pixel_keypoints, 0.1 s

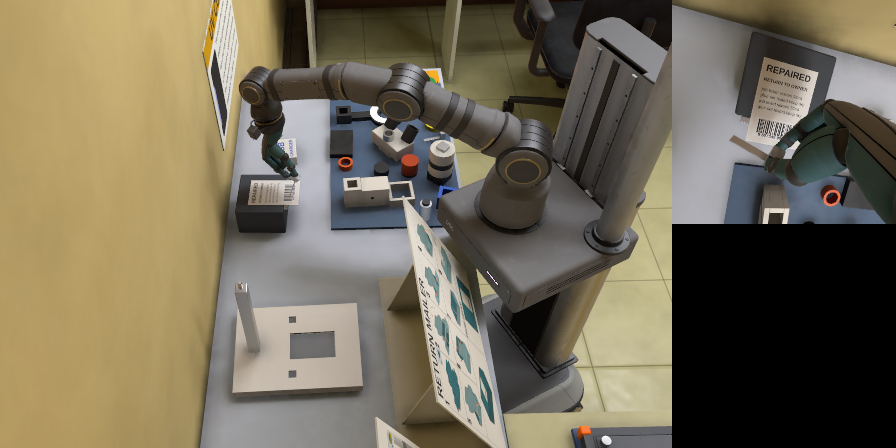R -99 -111 1521, 65 74 19, -51 23 83, 2, tips 13 30 104, 13 52 105, 6 38 53. Base. Camera 1225, -3 -64 -76

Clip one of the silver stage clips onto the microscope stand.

R414382487455438492452442488t501514495i502487495m500500500 B500500500
